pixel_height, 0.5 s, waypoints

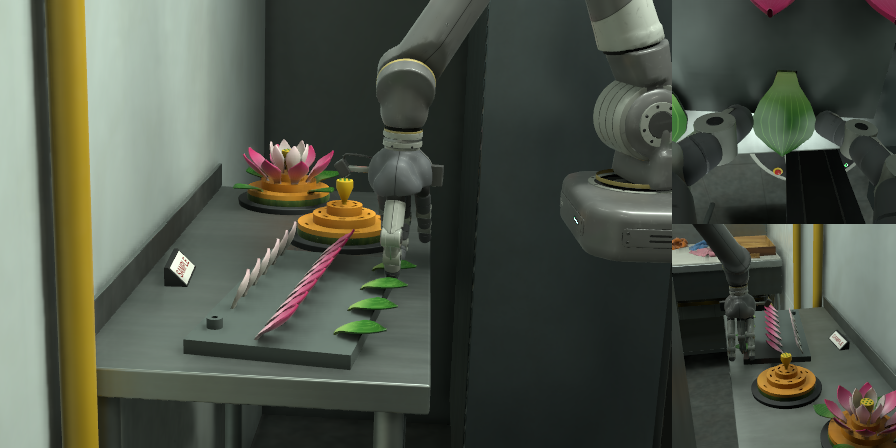R 106 484 1686, -2 100 0, 20 0 98, 46, tips 0 -36 176, 30 119 162, 0 34 178, -30 119 162. Base. Camera 527, 1 25 97, 100 -2 0

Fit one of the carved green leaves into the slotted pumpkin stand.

R396231079500498499484t500504499i500493505m500495499r500493505 B500500500
